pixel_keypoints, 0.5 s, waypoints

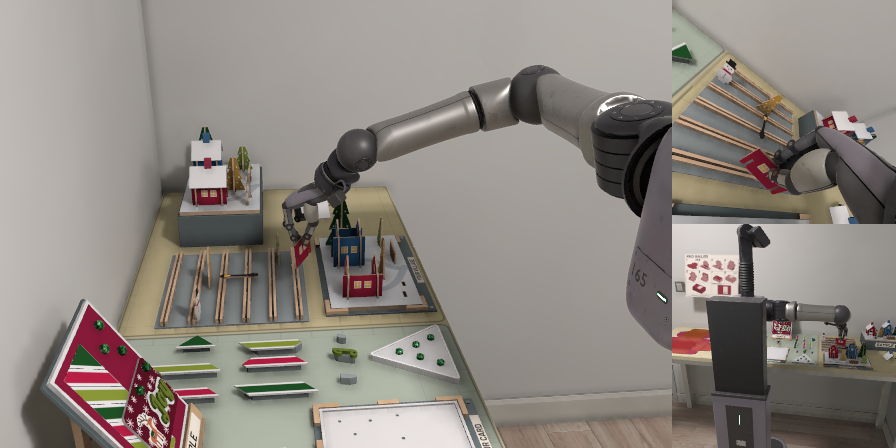R -62 27 1166, -2 90 43, -93 -18 33, 0, tips 13 33 104, 20 43 106, 5 44 105, -9 36 47. Base. Camera 614, 1 -90 -43

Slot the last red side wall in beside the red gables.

R503400474503501472496493483t501513495i499494497m500493496r500500500 B500500500
